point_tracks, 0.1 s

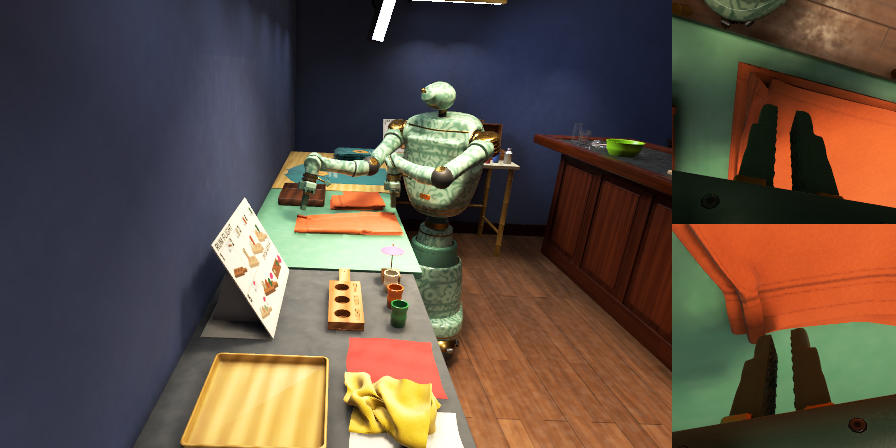R -150 -77 2050, -24 96 12, 28 18 -94, 12. L 277 -95 2167, 2 94 34, 5 34 -94, 12. Base. Camera 691, 4 -94 -33
0: (308.3, 180.7, 2.036)
1: (301.5, 205.7, 2.065)
2: (303.0, 206.7, 2.035)
10: (392.7, 179.4, 2.126)
11: (392.7, 204.5, 2.152)
12: (391.5, 202.5, 2.182)
base: (0.000, 0.000, 0.000)

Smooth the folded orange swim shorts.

0: (309.9, 183.9, 2.015)
1: (300.8, 207.7, 2.054)
2: (302.5, 209.7, 2.025)
10: (393.5, 181.4, 2.124)
11: (393.3, 206.5, 2.150)
12: (392.1, 204.5, 2.180)
